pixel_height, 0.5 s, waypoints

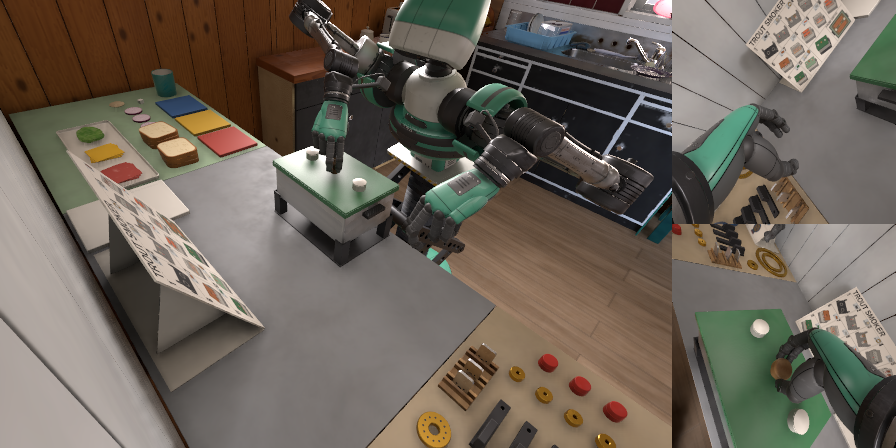R 30 443 744, 0 100 0, -14 0 -99, 26, tips 9 27 123, 25 68 125, 6 69 125, -9 41 57, -22 41 51. L 197 407 455, 0 100 0, 94 0 33, 45, tips 15 -17 124, 24 -77 125, 6 -76 126, -10 -40 66, -21 -39 60. Base. Camera 638, 5 65 76, 100 -7 0

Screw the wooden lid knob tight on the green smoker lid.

R333161196501459500509t500494500i500506500m500505500r500499501l500499501 L431236231500502501499t500500500i500499500m500500500r500500499l501500500 B500500500
